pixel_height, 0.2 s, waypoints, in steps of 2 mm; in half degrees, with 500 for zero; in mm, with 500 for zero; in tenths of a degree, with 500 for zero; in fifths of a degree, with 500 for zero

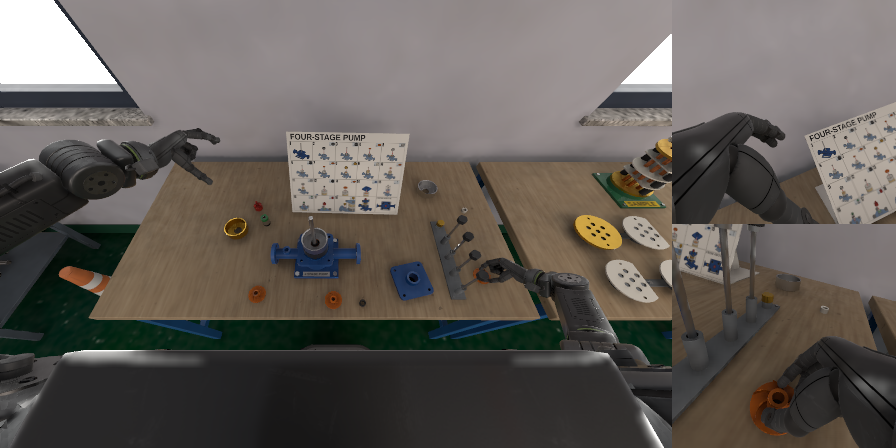R 497 719 263, -50 87 0, 0 0 100, 15, tips 13 20 105, 13 58 106, 6 37 62, -9 34 56, -18 33 50. L -280 346 392, 50 81 29, -1 34 -94, 81, tips 13 11 103, 20 -89 104, 6 -90 105, -9 -34 56, -18 -33 50. Base. Head 0 57. Camera 1538, 0 84 54, 100 0 0

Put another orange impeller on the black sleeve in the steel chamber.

R484273409500500500493t499505500i500493500m500500500r500501499l500500500 L210159596t500500500i500501500m500500500r500500500l500500500 B500500500
